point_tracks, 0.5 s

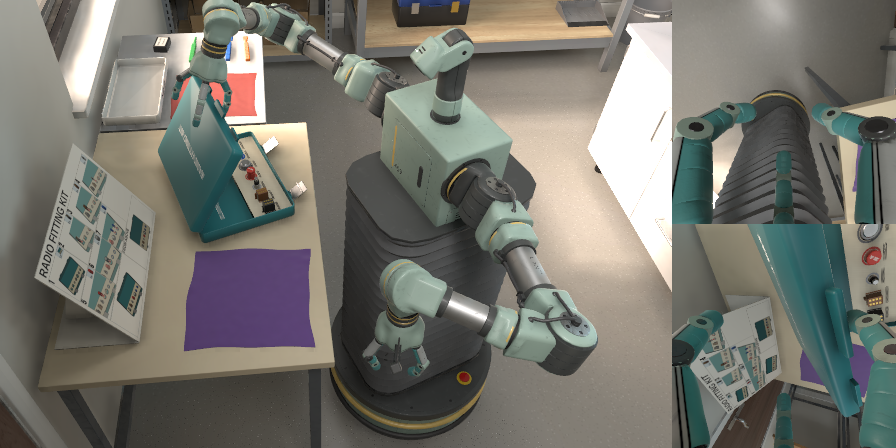R -343 -292 1565, -33 78 54, 86 49 -18, 129, tips 0 -73 147, 63 35 147, -63 36 147. L 118 267 1238, -2 68 73, -94 25 -25, 64, tips 0 40 147, 34 -20 147, -34 -20 147. Base. Camera 1259, 2 -68 -73
0: (209.0, 63.4, 1.501)
1: (174.5, 93.7, 1.579)
2: (222.9, 120.6, 1.552)
3: (0.000, -0.073, 0.147)
4: (0.063, 0.035, 0.147)
5: (-0.063, 0.036, 0.147)
10: (399.8, 323.1, 1.150)
11: (374.8, 363.5, 1.227)
12: (413.2, 350.8, 1.248)
13: (0.000, 0.040, 0.147)
14: (0.034, -0.020, 0.147)
15: (-0.034, -0.020, 0.147)
base: (0.000, 0.000, 0.000)

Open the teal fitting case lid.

0: (177.8, 55.0, 1.452)
1: (139.4, 80.3, 1.526)
2: (181.8, 115.8, 1.494)
4: (0.061, 0.035, 0.148)
10: (399.8, 323.2, 1.150)
11: (374.7, 363.6, 1.227)
12: (413.4, 350.8, 1.248)
14: (0.035, -0.020, 0.147)
15: (-0.035, -0.020, 0.147)
